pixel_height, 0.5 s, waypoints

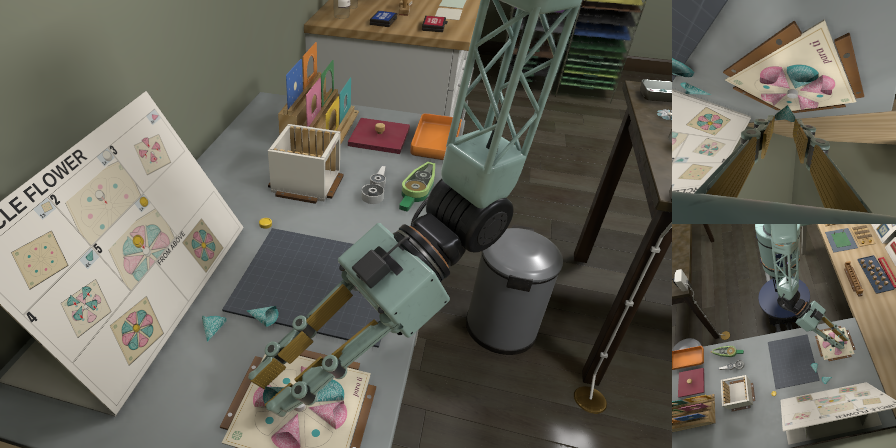R -71 603 428, -74 49 -46, 53 0 -85, 38. Camera 666, 0 62 78, 100 -1 0

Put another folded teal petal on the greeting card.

R268393059500506501494
